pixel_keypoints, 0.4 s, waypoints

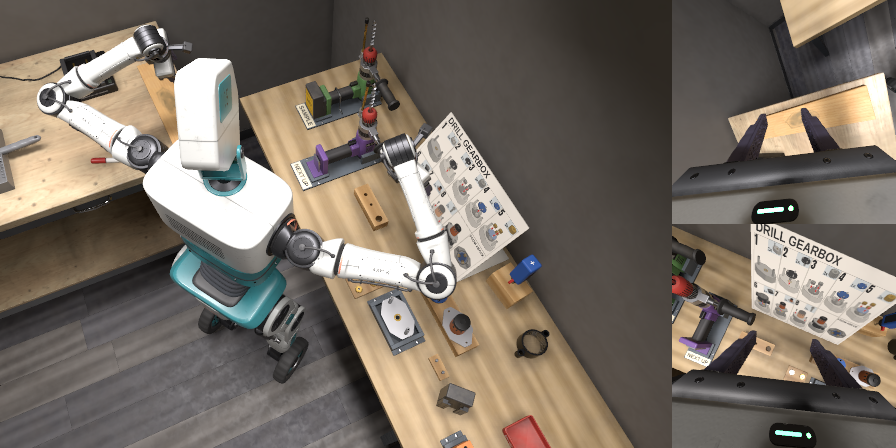R 203 -118 1394, 25 17 95, 64 71 -29, 100. L -498 -478 1604, -5 -1 100, 19 98 2, 62. Base. Camera 1506, 4 -43 -90

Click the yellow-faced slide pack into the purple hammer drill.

R574449497571440497590497493 L328250500
